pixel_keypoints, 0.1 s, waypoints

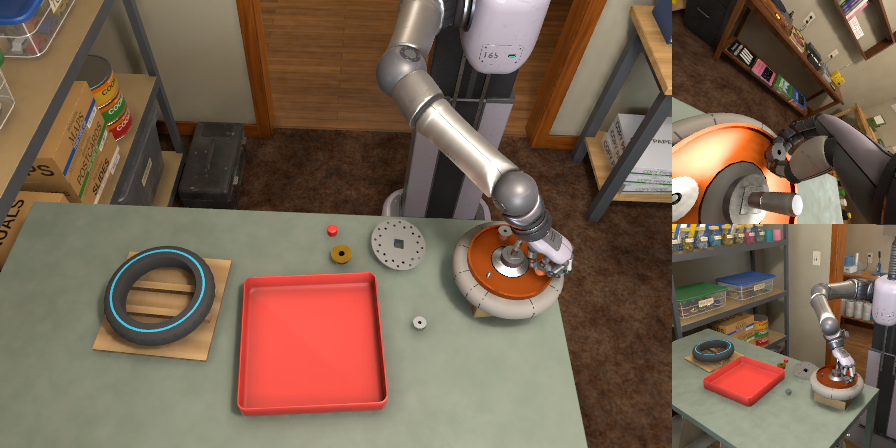R 377 76 1001, -1 57 82, 91 34 -23, 17, tips 11 26 104, 20 55 105, 5 56 105, -9 36 47. Base. Camera 984, 0 -58 -81

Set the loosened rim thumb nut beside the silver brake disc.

R730493482702552478714551487t502517494i498490497m500491497r500499501 B500501500
